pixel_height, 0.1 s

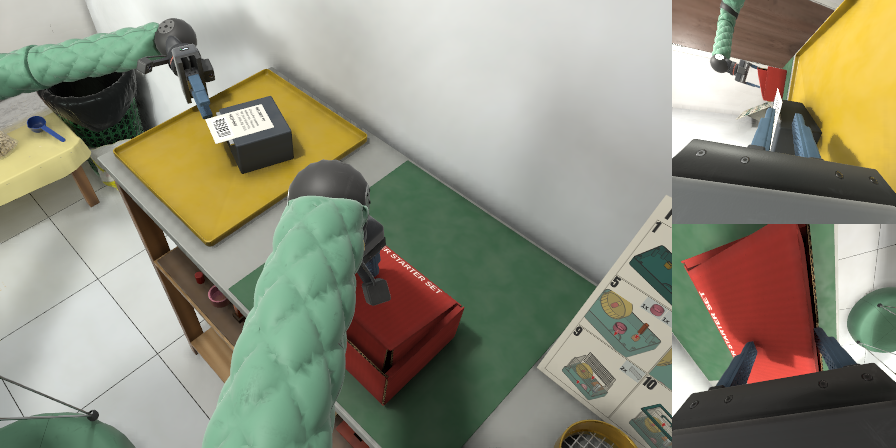R 14 632 408, 11 99 11, -72 16 -68, 80. L -263 674 860, 41 15 -90, -6 99 14, 25. Base. Camera 750, 0 77 64, 100 1 0

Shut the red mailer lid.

R348288116499500501499 L205107075499501500500
